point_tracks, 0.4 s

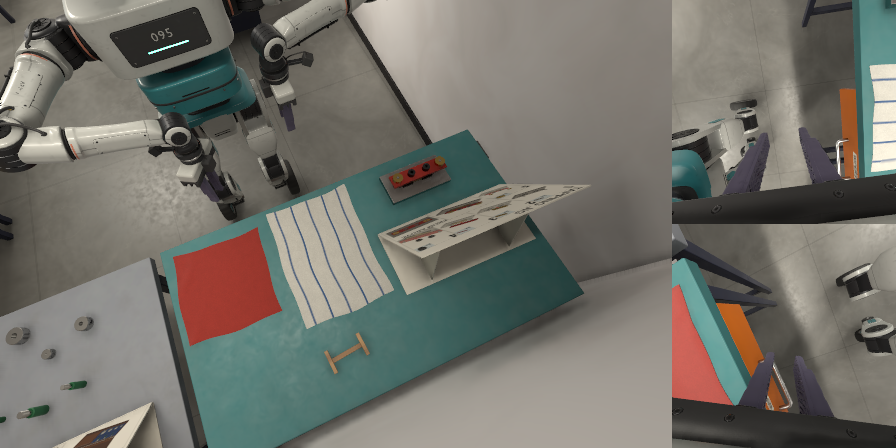R -365 -96 974, 4 48 87, 14 -87 48, 31. L -145 -311 954, 2 35 94, 41 85 -33, 46. Base. Camera 1758, -2 -35 -94
0: (198.9, 166.3, 0.869)
1: (212.5, 198.5, 0.962)
2: (217.7, 184.8, 0.986)
10: (278.9, 88.5, 0.842)
11: (290.4, 126.9, 0.943)
12: (282.5, 110.4, 0.965)
base: (0.000, 0.000, 0.000)

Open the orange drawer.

0: (220.2, 171.5, 0.894)
1: (234.7, 203.3, 0.983)
2: (235.2, 190.4, 1.009)
10: (279.0, 88.5, 0.842)
11: (290.4, 126.9, 0.943)
12: (282.6, 110.4, 0.965)
